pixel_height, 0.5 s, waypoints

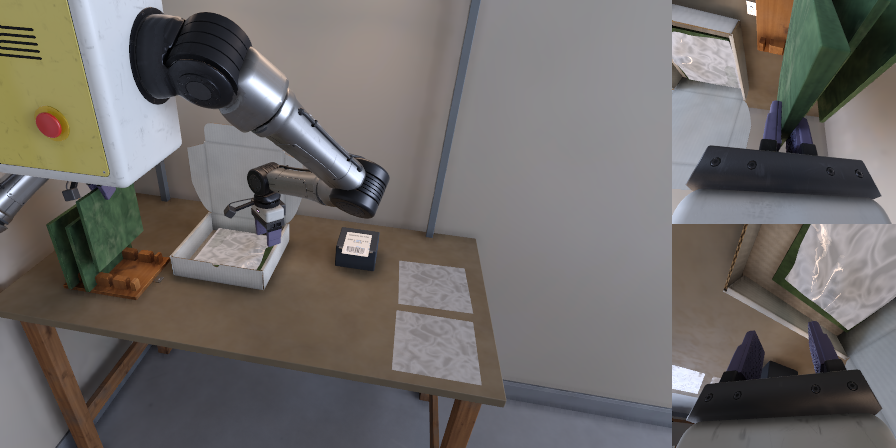R -154 664 1001, 0 100 0, -57 0 82, 56. L -545 520 950, 6 94 34, -98 0 18, 10. Base. Camera 792, 3 53 85, 100 -5 0

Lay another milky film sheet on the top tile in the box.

R323264113500500500500 L154184270514563508490
